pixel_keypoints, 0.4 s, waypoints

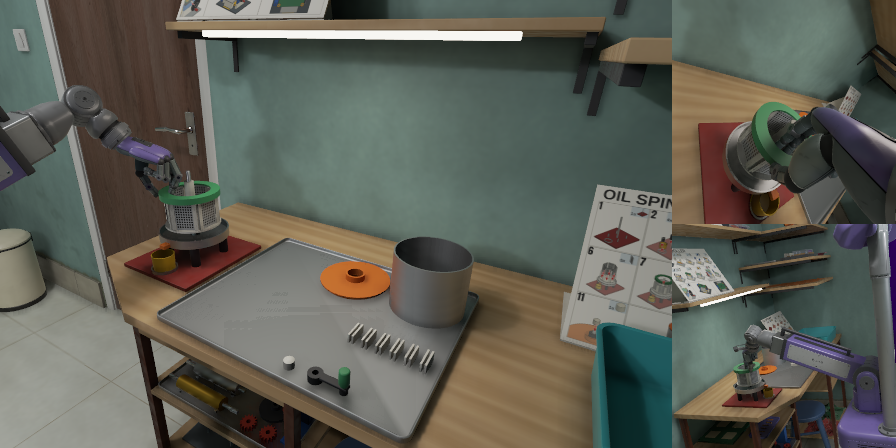R -397 -78 930, 7 91 41, 97 -15 17, 18, tips 15 30 122, 24 63 123, 7 63 123, -8 29 65, -17 31 57. Base. Camera 484, 3 -92 -39

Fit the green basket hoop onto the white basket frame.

R315366497318446496338441497t500496500i500503500m500504500r500500499l500500501 B500500500
